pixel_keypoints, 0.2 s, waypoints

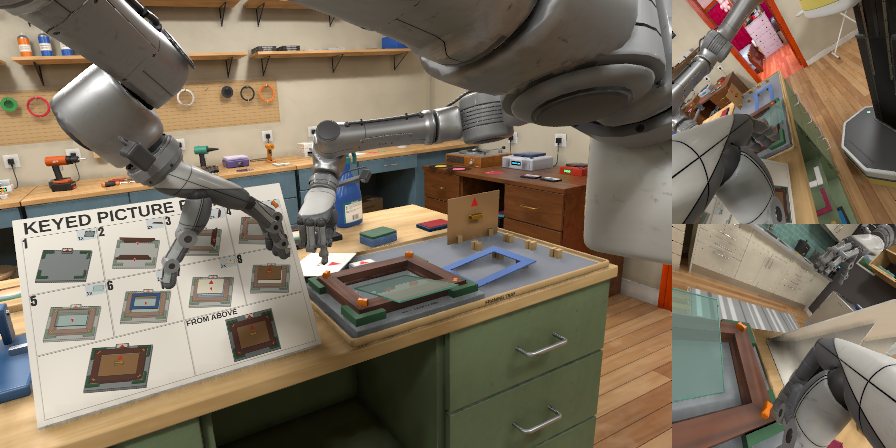R -26 72 954, 5 98 22, -34 22 -92, 0, tips 22 47 87, 19 52 135, 6 47 81, -11 43 71. L -136 57 577, 7 96 26, -79 21 -58, 104, tips 7 24 126, 25 -126 126, 7 -127 126, -12 -127 123. Base. Camera 1266, -7 -96 -26

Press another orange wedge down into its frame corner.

R483476502488556503485561503t500500500i500501500m500500500r500500500 L381427500349586501434547498t500501500i501500499m500500500r500499500 B500500501
